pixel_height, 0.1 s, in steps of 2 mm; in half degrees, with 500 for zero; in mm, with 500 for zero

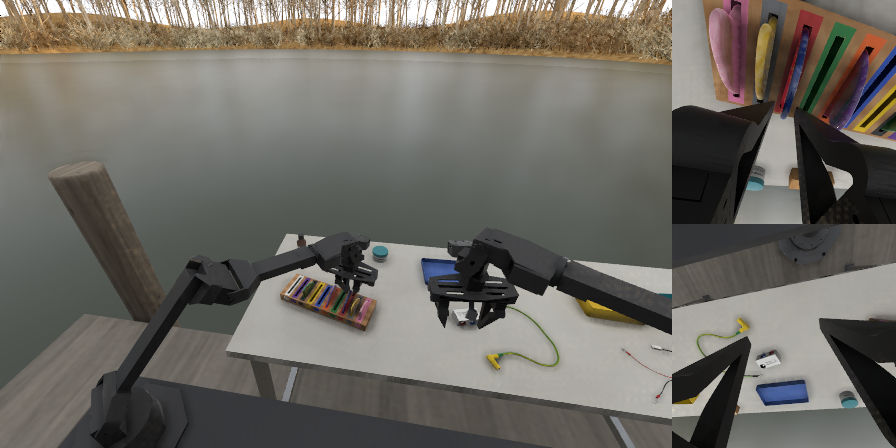R 258 486 376, 6 100 2, -99 5 9, 66. L 44 625 593, 7 98 16, -91 0 42, 20. Camera 1526, 0 55 84, 100 0 0

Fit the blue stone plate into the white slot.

R461321520500500500500 L350290450500500500497
